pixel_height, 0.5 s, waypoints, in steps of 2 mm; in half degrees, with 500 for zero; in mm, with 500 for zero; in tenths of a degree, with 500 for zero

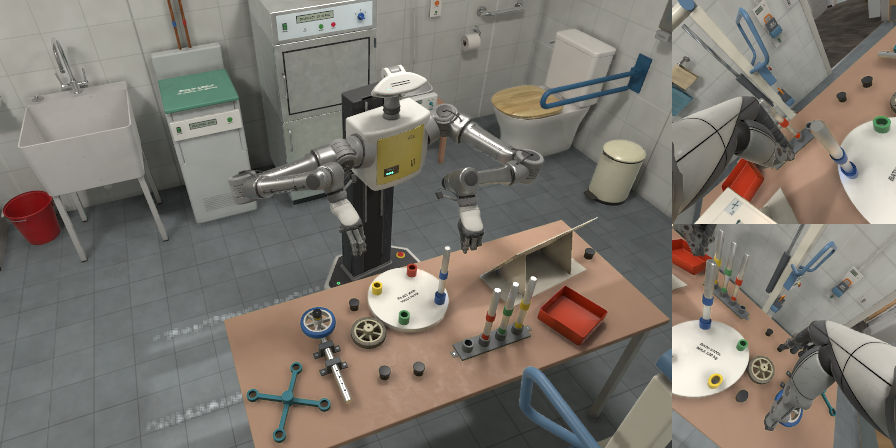R 15 1159 1241, 0 100 0, 50 0 -87, 104, tips 9 -10 133, 25 112 135, 7 113 135, -11 113 131. L 393 1201 1227, 1 100 -5, -17 5 98, 0, tips 17 -43 135, 18 -57 136, 6 -47 80, -11 -43 71. Base. Camera 2207, -2 66 75, 100 3 0

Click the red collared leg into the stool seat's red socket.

R351238524500500500500 L470238533500507500519t497518499i498480499m500500500r500500500
